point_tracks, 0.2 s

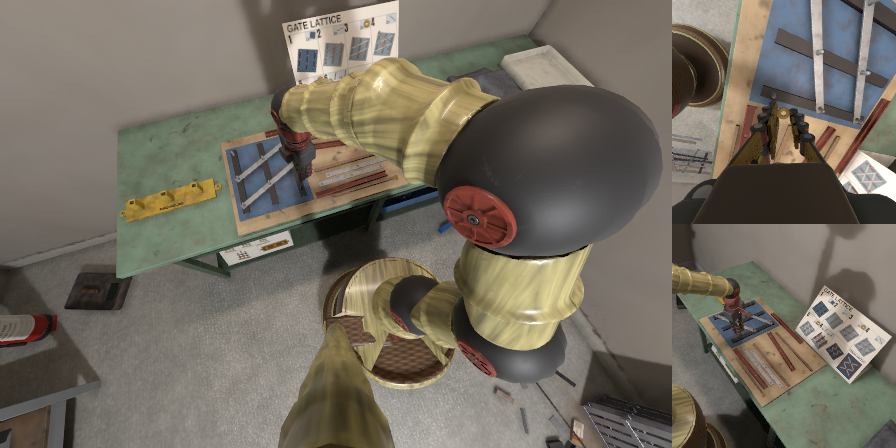R -110 -167 718, -8 23 97, -64 -76 12, 18. Base. Camera 714, 0 -36 -93
0: (297.7, 150.7, 0.601)
1: (304.4, 175.3, 0.716)
2: (297.0, 166.7, 0.720)
base: (0.000, 0.000, 0.000)

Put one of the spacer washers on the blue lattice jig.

0: (293.6, 156.6, 0.616)
1: (302.2, 182.2, 0.726)
2: (296.3, 175.5, 0.733)
